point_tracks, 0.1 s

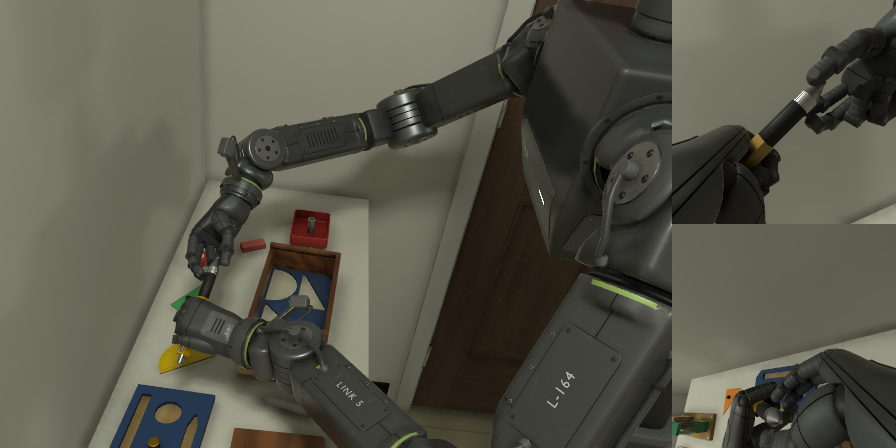R -172 58 802, 21 73 -65, -84 48 27, 25, tips 12 21 105, 20 58 106, 6 58 105, -9 35 54, -18 33 50. L -211 136 813, -55 20 81, 75 54 38, 17, tips -12 -6 100, 17 -36 54, 5 -35 54, -9 -33 46, -18 -32 48. Base. Camera 1516, 12 -81 -57
0: (207.3, 203.8, 0.880)
1: (225.3, 256.8, 0.796)
2: (200.4, 271.4, 0.808)
3: (0.012, 0.021, 0.105)
4: (0.020, 0.058, 0.106)
5: (0.006, 0.058, 0.105)
6: (-0.009, 0.035, 0.054)
7: (-0.018, 0.033, 0.050)
10: (220.0, 312.8, 0.715)
11: (198.6, 324.6, 0.820)
12: (176.3, 312.2, 0.806)
13: (-0.012, -0.006, 0.100)
14: (0.017, -0.036, 0.054)
15: (0.005, -0.035, 0.054)
16: (-0.009, -0.033, 0.046)
17: (-0.018, -0.032, 0.048)
base: (0.000, 0.000, 0.000)

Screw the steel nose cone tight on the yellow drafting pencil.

0: (197.7, 192.7, 0.853)
1: (227.9, 259.9, 0.804)
2: (196.7, 268.1, 0.799)
3: (0.012, 0.021, 0.104)
5: (0.006, 0.059, 0.105)
7: (-0.017, 0.033, 0.050)
10: (220.1, 312.9, 0.715)
11: (199.0, 324.9, 0.820)
12: (175.9, 312.0, 0.805)
14: (0.016, -0.038, 0.053)
15: (0.005, -0.036, 0.052)
16: (-0.009, -0.034, 0.046)
17: (-0.018, -0.035, 0.046)
